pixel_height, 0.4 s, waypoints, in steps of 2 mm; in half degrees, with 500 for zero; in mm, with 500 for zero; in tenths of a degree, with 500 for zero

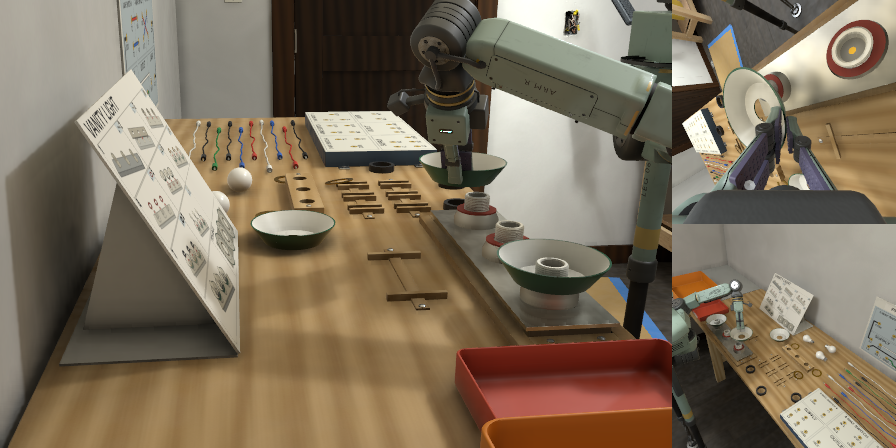R 177 269 1081, 18 83 54, -25 56 -79, 5. Base. Camera 1253, 0 31 95, 100 -1 0

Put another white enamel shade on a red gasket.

R467175485501514499495 B500500500
